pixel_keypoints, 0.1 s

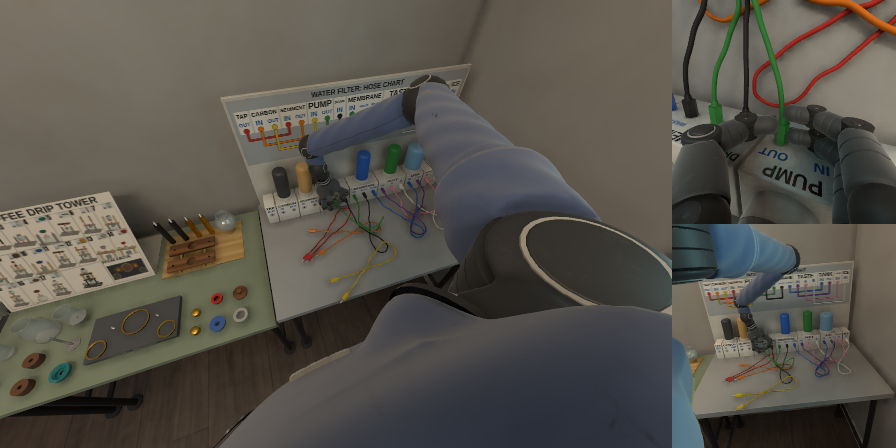R 2 -97 1157, 29 50 82, -89 45 5, 7, tips 0 -18 158, 15 9 162, -15 14 160. Base. Head -34 52. Camera 904, 0 -62 -79

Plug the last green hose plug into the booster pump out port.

R492447501500469501498470500t500513493i500488492m500488494 B500500500
